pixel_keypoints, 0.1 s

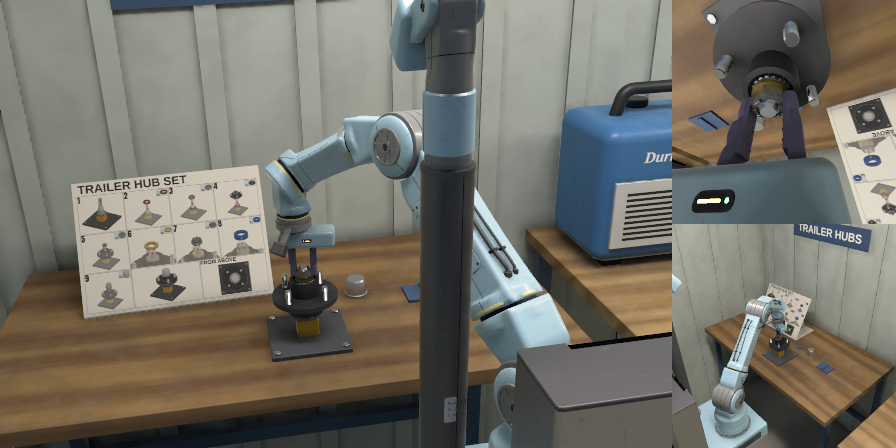R -78 89 1425, 4 92 39, -100 3 4, 27. Base. Camera 791, -4 -92 -39

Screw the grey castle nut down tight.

R456481503465565500456563505 B500500500
